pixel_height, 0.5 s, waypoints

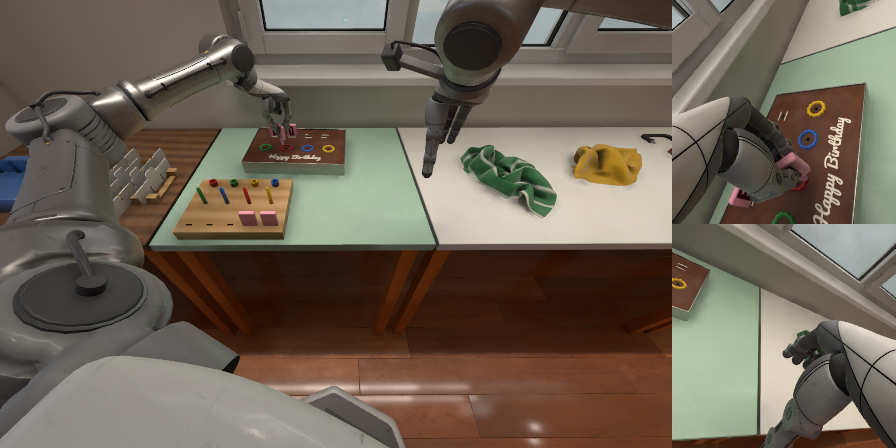R 172 242 397, 0 100 0, 43 0 90, 104, tips 9 -10 133, 25 112 135, 7 113 135, -11 113 131. L -172 362 724, 0 100 -1, -77 -1 -64, 7, tips 16 -38 134, 26 -61 136, 7 -61 135, -11 -47 60. Base. Camera 489, 0 74 67, 100 0 0

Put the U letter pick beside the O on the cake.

R430150247500500500500 L298120114501434501493t496484495i498509497m499508497r500500500 B500500500
